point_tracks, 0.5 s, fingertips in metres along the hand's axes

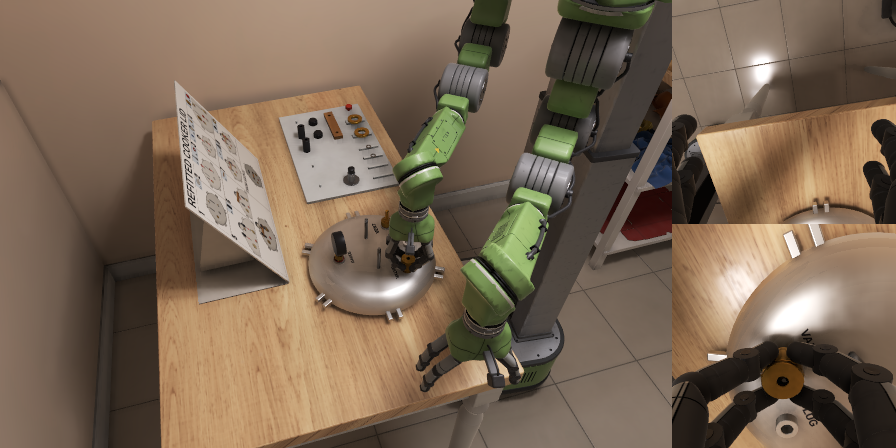R 160 81 1143, 3 70 72, -99 -8 11, 5, tips 19 -11 145, 18 10 145, -18 11 145, -18 -12 145. L 219 246 855, 3 69 72, -100 7 -3, 126, tips 18 74 147, 18 -74 147, -18 -74 147, -18 74 147. Base. Camera 1730, -3 -70 -72
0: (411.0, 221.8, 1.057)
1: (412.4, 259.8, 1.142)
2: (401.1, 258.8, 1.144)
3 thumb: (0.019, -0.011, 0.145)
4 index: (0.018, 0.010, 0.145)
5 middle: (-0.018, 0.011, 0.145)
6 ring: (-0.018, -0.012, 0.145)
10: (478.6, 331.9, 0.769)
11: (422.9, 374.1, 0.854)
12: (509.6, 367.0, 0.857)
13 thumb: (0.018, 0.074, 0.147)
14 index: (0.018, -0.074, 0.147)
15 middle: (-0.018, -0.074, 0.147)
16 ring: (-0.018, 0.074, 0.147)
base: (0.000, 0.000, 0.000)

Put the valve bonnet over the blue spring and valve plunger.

0: (410.7, 224.4, 1.063)
1: (410.9, 261.9, 1.148)
2: (401.9, 261.2, 1.150)
3 thumb: (0.018, -0.008, 0.144)
4 index: (0.018, 0.003, 0.142)
5 middle: (-0.018, 0.004, 0.143)
6 ring: (-0.018, -0.004, 0.142)
10: (478.6, 331.7, 0.769)
11: (422.9, 373.9, 0.854)
12: (509.6, 366.9, 0.857)
